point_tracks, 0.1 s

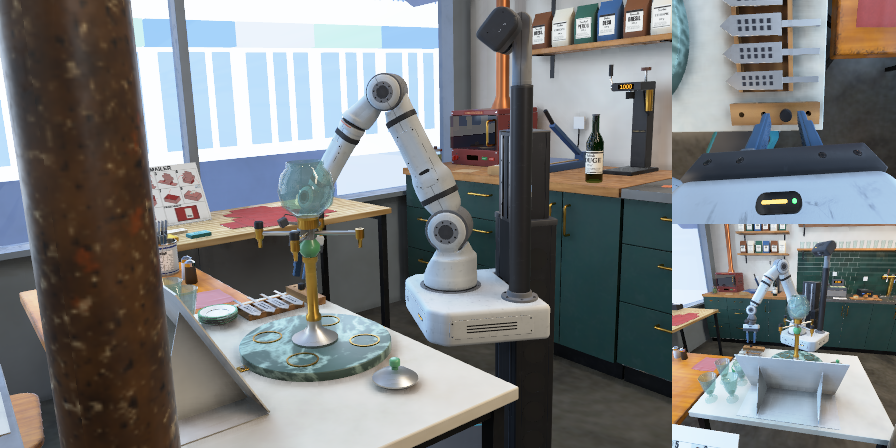R -101 146 1757, -16 99 4, -60 -13 79, 38. Base. Camera 557, -5 -98 -20
0: (306.7, 232.4, 1.752)
1: (305.9, 274.8, 1.734)
2: (294.9, 271.0, 1.780)
base: (0.000, 0.000, 0.000)

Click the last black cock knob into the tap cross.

0: (307.2, 234.3, 1.755)
1: (306.4, 276.7, 1.738)
2: (295.5, 272.8, 1.783)
